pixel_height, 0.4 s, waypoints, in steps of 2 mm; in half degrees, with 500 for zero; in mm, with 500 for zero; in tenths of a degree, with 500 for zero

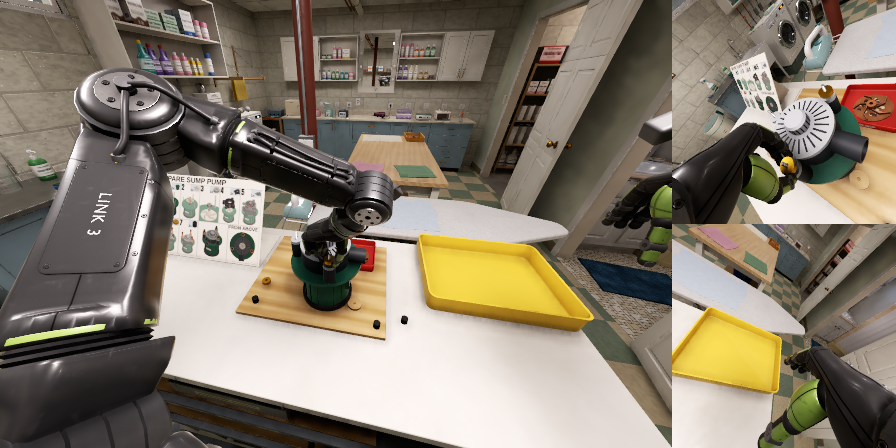R 469 215 289, 0 100 -1, 50 1 87, 96, tips 15 -12 123, 21 106 124, 4 106 125, -13 107 122, -28 104 102. L -16 345 382, -1 100 0, 71 1 -70, 17, tips 16 -32 124, 24 -64 125, 6 -62 124, -10 -40 61, -21 -39 56. Base. Camera 1424, 0 55 84, 100 0 0

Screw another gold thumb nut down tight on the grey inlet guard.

R626235605500500500500 L329259538498602498486t501482494i498511497m500507498r500500496l500499497 B500500500
